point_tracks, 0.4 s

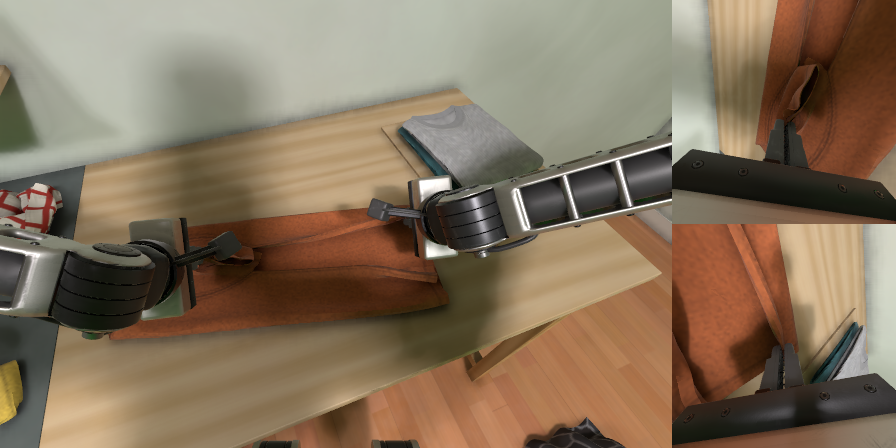R 128 -12 560, -8 -3 100, -11 -99 -4, 4. L -210 48 483, -8 -2 100, 10 99 3, 3. Base. Head 0 52. Camera 1263, 0 -62 -79
0: (437.5, 216.7, 0.440)
1: (410.4, 223.1, 0.560)
2: (409.0, 209.0, 0.559)
10: (154.6, 268.7, 0.363)
11: (193.3, 263.3, 0.483)
12: (191.4, 247.5, 0.482)
base: (0.000, 0.000, 0.000)
head: (-0.001, 0.906)

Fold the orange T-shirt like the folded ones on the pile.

0: (438.7, 218.1, 0.436)
1: (412.2, 231.8, 0.555)
2: (409.5, 208.8, 0.555)
10: (154.2, 270.3, 0.361)
11: (193.6, 271.4, 0.479)
12: (192.1, 254.6, 0.481)
